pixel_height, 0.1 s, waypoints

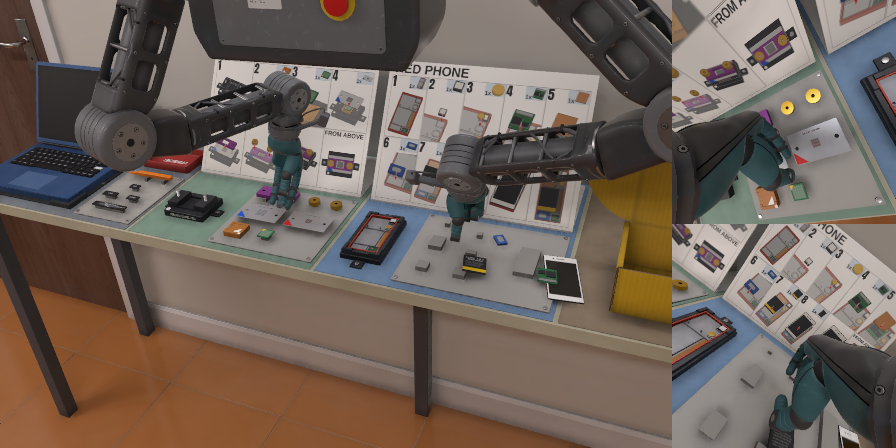R 178 695 1043, -3 100 0, 33 1 94, 20, tips 17 22 107, 17 71 108, 6 44 74, -10 40 66. L -157 689 1183, -25 77 -59, -6 -62 -78, 15, tips 15 -32 124, 21 -62 126, 4 -62 125, -12 -63 122. Camera 743, -4 54 84, 100 7 0

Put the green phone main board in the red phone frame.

R488238047500496500499t500500500i500500500m500500500r500500500 L283200054499499500501t500501500i500500499m500500500r500500500
